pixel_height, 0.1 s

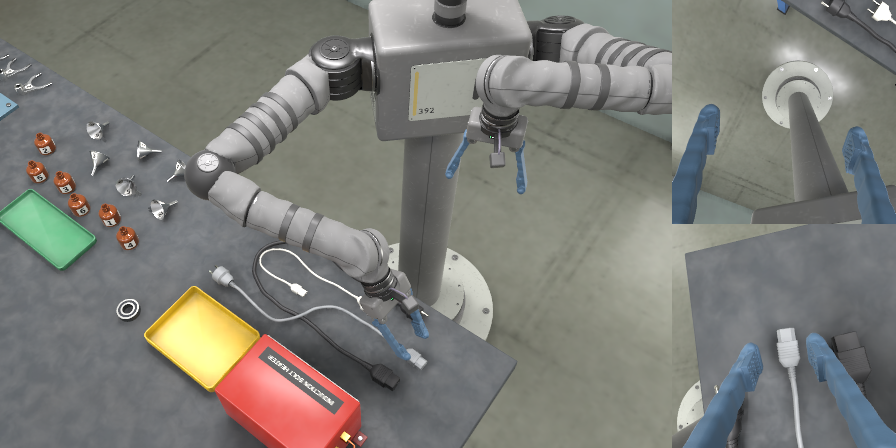R 92 1261 597, 38 87 -33, -65 0 -76, 46. L 243 1017 827, 0 100 0, -95 0 31, 124. Camera 1332, -4 81 58, 100 5 0

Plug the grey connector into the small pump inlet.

R410342063500500500500 L485177315
